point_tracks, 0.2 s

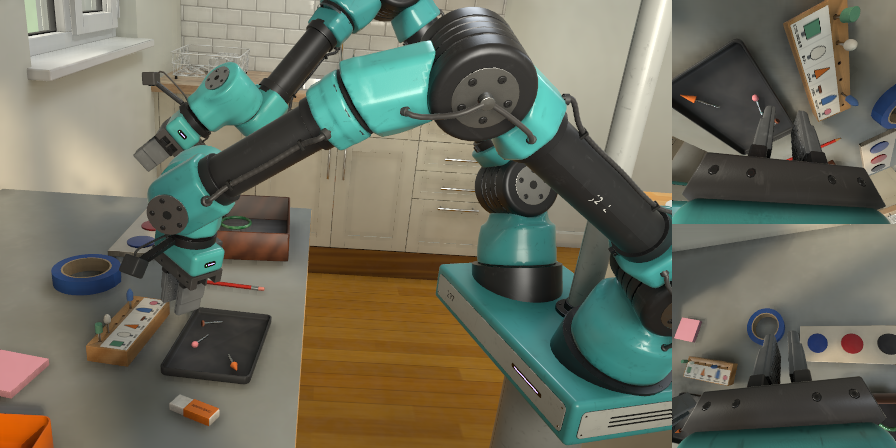R -334 -118 1059, -81 58 12, -13 -37 92, 13. L -226 107 873, -24 87 44, -72 -46 52, 23. Camera 509, 7 -93 -37
0: (199.0, 115.6, 1.044)
1: (144.7, 159.1, 1.044)
2: (147.6, 154.0, 1.074)
10: (191.2, 225.5, 0.821)
11: (171.4, 289.1, 0.884)
12: (188.8, 304.6, 0.862)

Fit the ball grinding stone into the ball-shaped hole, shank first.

0: (199.0, 115.7, 1.044)
1: (144.6, 159.1, 1.044)
2: (147.6, 154.0, 1.074)
10: (189.8, 229.1, 0.815)
11: (175.0, 295.4, 0.878)
12: (196.3, 308.1, 0.859)
